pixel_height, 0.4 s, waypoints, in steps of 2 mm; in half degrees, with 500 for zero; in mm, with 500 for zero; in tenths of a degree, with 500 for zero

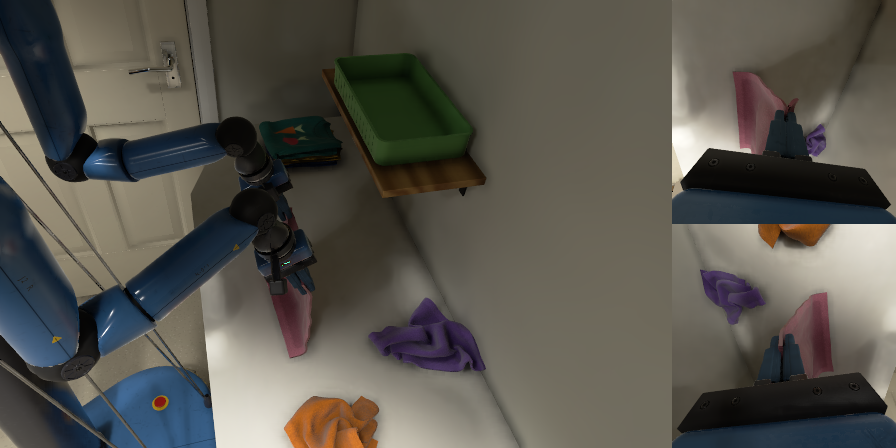R -6 755 608, 38 92 11, -88 40 -25, 7. L -59 755 803, 39 92 10, 88 -40 24, 4. Base. Camera 1759, 5 70 72, 100 -7 0

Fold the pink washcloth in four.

R324289488499500503493 L302218488499500502499 B500500500
